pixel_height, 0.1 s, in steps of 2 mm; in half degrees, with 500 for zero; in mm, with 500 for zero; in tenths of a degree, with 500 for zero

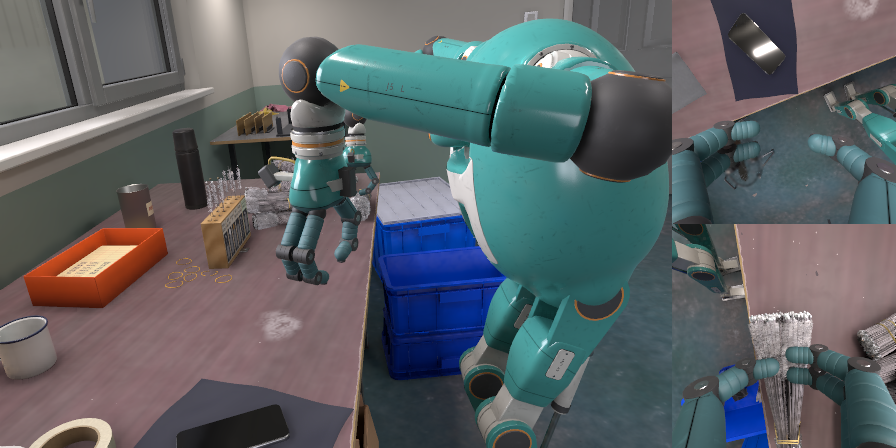R 26 460 1456, -4 98 -20, -98 0 18, 6, tips 0 -13 129, 12 10 130, -12 10 130. L -31 274 573, -1 100 1, 52 0 86, 46, tips 0 32 130, 12 -31 131, -12 -31 131. Base. Camera 1273, -3 35 94, 100 8 0

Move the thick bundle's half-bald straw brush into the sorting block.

R357195407498500496494t500503499i500498500m500498500 L328270500500500500499t500500500i500500500m500500500 B500500500
